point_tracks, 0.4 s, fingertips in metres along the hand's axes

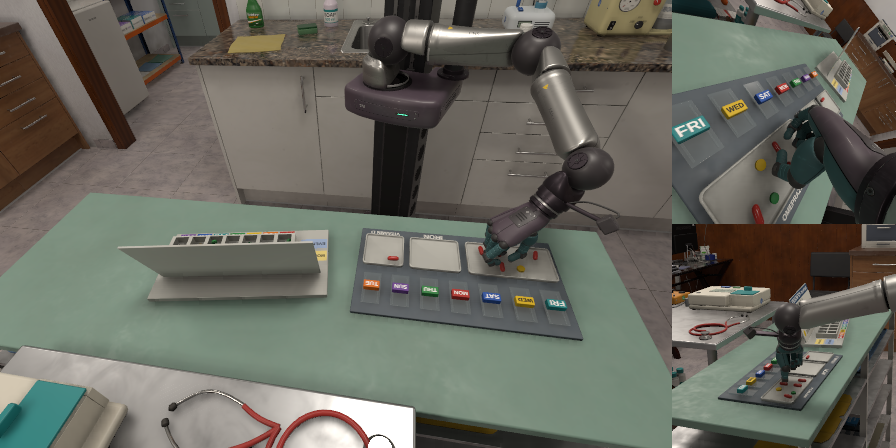R 354 83 738, 4 72 70, -97 21 -15, 9, tips 18 30 106, 18 64 108, 6 44 74, -10 40 66, -21 39 59. Base. Camera 1414, -4 -72 -69
0: (519.6, 221.3, 0.654)
1: (507.1, 260.2, 0.740)
2: (495.0, 263.3, 0.735)
3 thumb: (0.018, 0.030, 0.106)
4 index: (0.018, 0.064, 0.108)
5 middle: (0.006, 0.044, 0.074)
6 ring: (-0.010, 0.040, 0.066)
7 little: (-0.021, 0.039, 0.059)
base: (0.000, 0.000, 0.000)

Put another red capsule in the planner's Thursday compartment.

0: (515.7, 228.7, 0.669)
1: (504.1, 266.6, 0.754)
2: (492.3, 269.5, 0.750)
